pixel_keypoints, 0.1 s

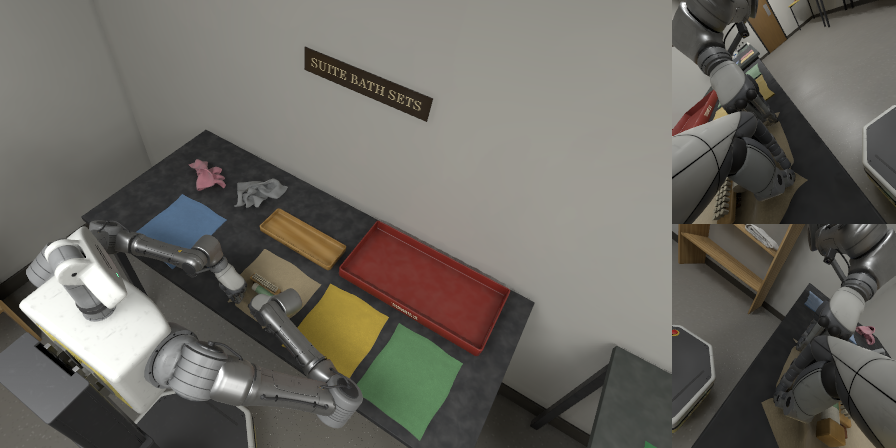R -263 337 1547, -6 64 77, -83 -46 32, 0, tips 18 46 132, 19 57 134, 7 49 68, -11 47 60. L -366 273 1590, -5 64 77, -83 -45 32, 0, tips 17 -43 132, 18 -60 133, 7 -49 68, -11 -47 60. Base. Camera 1433, 6 -64 -77

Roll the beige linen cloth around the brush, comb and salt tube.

R423613497t501513495i502486494m500500500r500499501 L394583499397608499401612499t501484494i502514494m500500500r500500500 B500500500
